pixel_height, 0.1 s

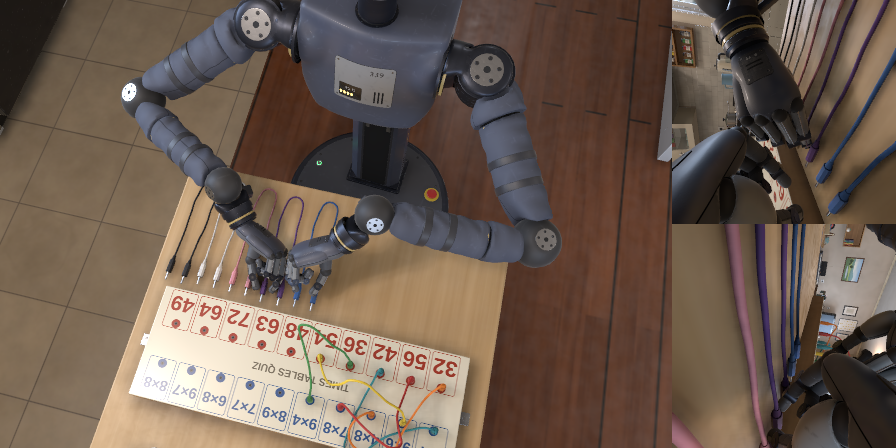R -165 1280 377, -15 57 -81, 98 -5 -22, 8, tips 13 31 124, 16 64 126, 6 44 74, -10 40 66, -21 39 59. L -79 1232 357, -18 74 -65, 98 5 -21, 9, tips 15 -30 124, 15 -64 126, 7 -43 75, -10 -40 66, -21 -39 60. Base. Camera 1291, -1 93 37, 100 1 0

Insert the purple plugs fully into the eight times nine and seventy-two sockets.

R263285008501500500499t502501501i500497500m500499499r501499499l500500500 L303287058500500500501t500500500i499500500m500500500r500500500l500500500 B500500500
